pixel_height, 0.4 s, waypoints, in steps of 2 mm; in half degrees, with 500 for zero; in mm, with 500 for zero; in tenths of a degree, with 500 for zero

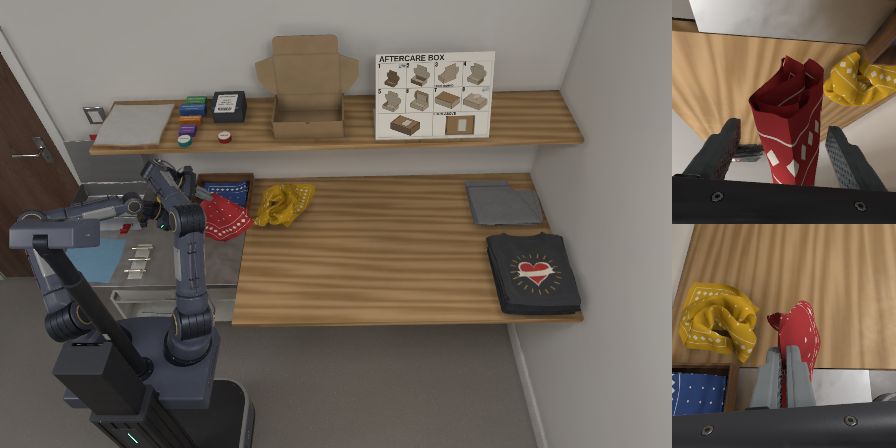R -509 1291 1277, 66 73 16, 11 12 -99, 4. L -605 1406 1252, 71 68 16, -11 -12 99, 72. Base. Camera 2449, -2 75 66, 100 3 0

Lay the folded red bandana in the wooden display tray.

R208196580499500499497 L190222519500500499500 B500500500
